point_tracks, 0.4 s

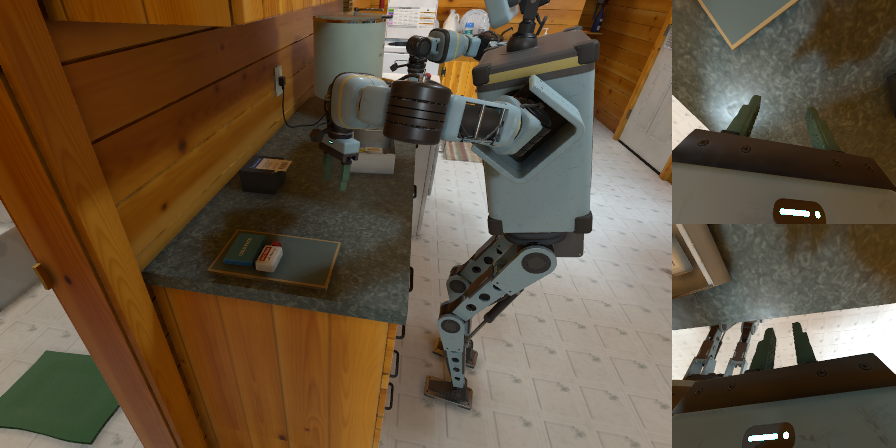R 302 -476 1453, 0 83 56, 10 -55 83, 24. L -4 -114 966, -11 87 49, -57 -46 68, 63. Base. Camera 564, 1 -83 -56
0: (414.7, 71.1, 1.386)
1: (411.4, 104.8, 1.435)
2: (410.5, 101.6, 1.472)
10: (338.7, 135.0, 0.908)
11: (324.8, 174.0, 0.994)
12: (342.5, 185.8, 0.938)
base: (0.000, 0.000, 0.000)

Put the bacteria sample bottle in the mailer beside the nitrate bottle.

0: (414.7, 70.9, 1.386)
1: (411.4, 104.6, 1.434)
2: (410.5, 101.5, 1.471)
10: (308.4, 150.3, 0.832)
11: (292.3, 193.7, 0.907)
12: (320.0, 203.9, 0.866)
